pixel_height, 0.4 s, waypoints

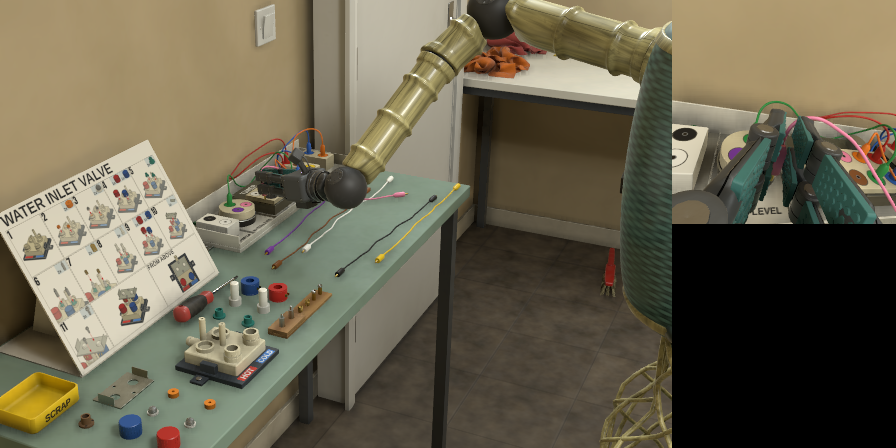R -153 793 1993, -74 19 65, 66 1 75, 10. Base. Camera 906, 0 41 91, 100 0 0

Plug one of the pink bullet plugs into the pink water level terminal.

R249182099515483517490 B500500500
